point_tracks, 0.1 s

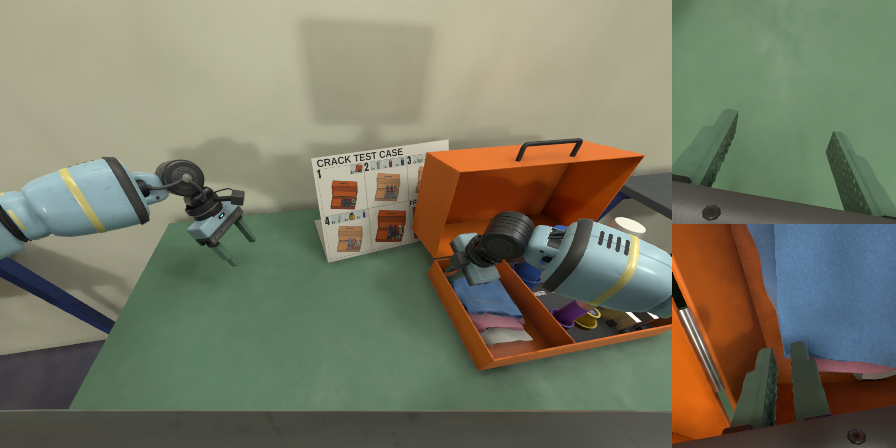R 312 132 600, -6 53 85, 15 84 -52, 13. L -234 63 560, 35 74 57, -26 67 -70, 70. Base. Head 0 44. Camera 550, 0 -72 -70
0: (478.0, 253.7, 0.499)
1: (448.8, 266.5, 0.609)
2: (453.9, 278.1, 0.592)
10: (209.1, 211.4, 0.491)
11: (231.1, 262.4, 0.529)
12: (250.8, 235.7, 0.591)
base: (0.000, 0.000, 0.000)
head: (0.001, 0.769)

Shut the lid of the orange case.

0: (483.8, 249.6, 0.484)
1: (452.2, 262.3, 0.595)
2: (458.7, 276.6, 0.575)
10: (209.0, 211.5, 0.491)
11: (231.0, 262.5, 0.529)
12: (250.7, 235.7, 0.591)
head: (0.001, 0.770)
